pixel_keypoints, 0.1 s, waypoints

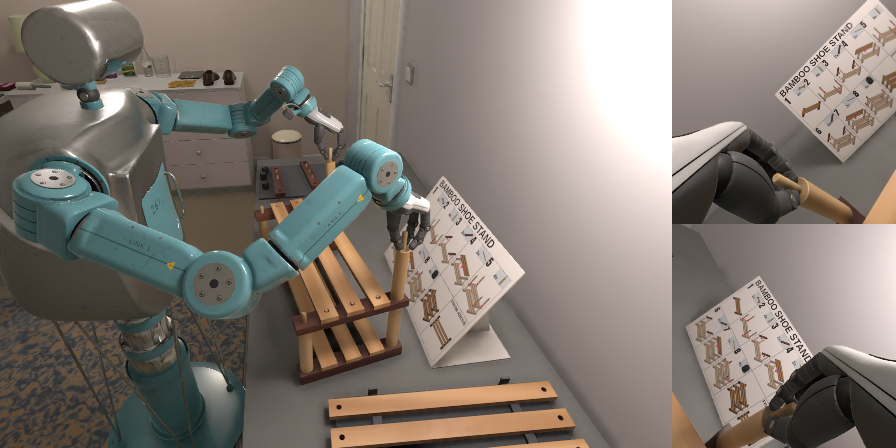R 132 36 756, -1 83 55, 83 -31 47, 8, tips 16 35 124, 21 57 126, 4 59 126. L -18 -192 1096, 0 83 55, -100 6 -8, 0, tips 14 -40 122, 21 -58 124, 5 -51 123. Base. Camera 767, 0 -83 -55

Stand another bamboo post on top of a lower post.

R574447503563531505571526500t502521492i499485494m501492496 L492337504489400504496400504t503488496i499511496m500501499 B500500500
